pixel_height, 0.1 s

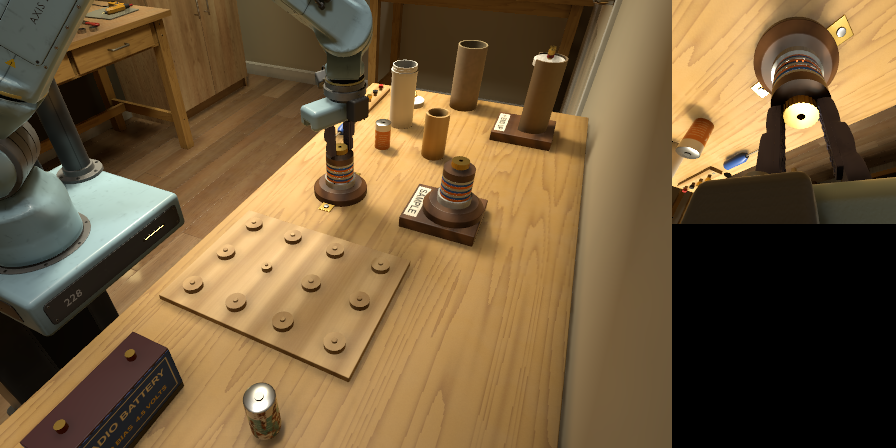R 10 375 688, 1 100 1, -79 1 -61, 27. Camera 473, -1 63 78, 100 2 0

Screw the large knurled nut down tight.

R345142098500505500473
